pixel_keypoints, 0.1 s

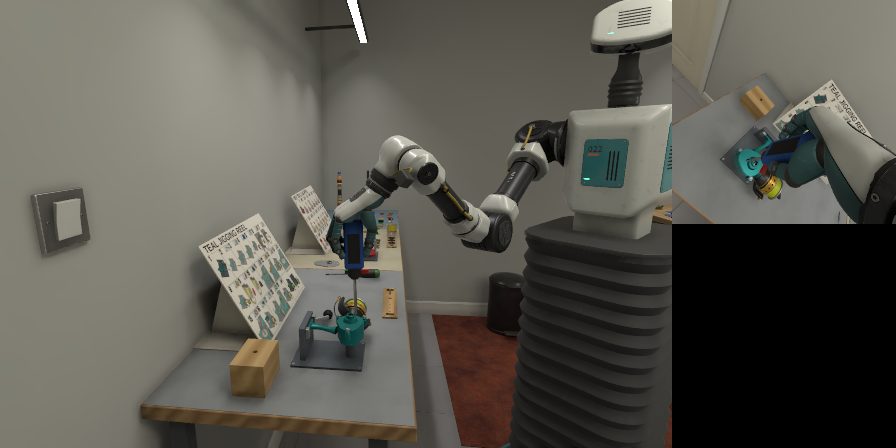R 38 59 825, 4 95 31, -100 6 -7, 35, tips 17 22 124, 20 72 125, 3 71 125, -12 69 122, -28 69 109. Base. Camera 1300, -2 -98 -21

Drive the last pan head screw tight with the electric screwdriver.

R507461474519543472500544482t497538485i500477493m500488495r501492498l500500500 B500500500
